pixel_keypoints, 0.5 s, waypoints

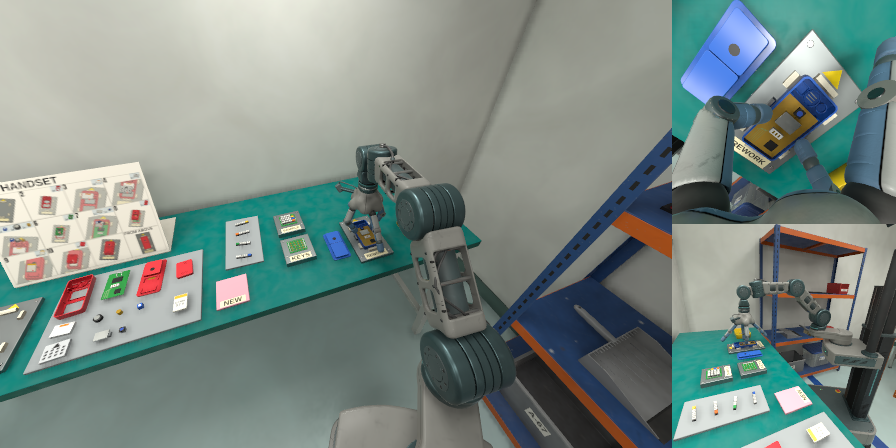R 96 10 869, 0 74 67, 94 -23 26, 44, tips 0 -31 157, 119 0 142, 0 32 157, -122 0 140. Camera 648, 0 -74 -67

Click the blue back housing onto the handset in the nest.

R503472461496517466511511463t500500501i505500496m500499500r498500499
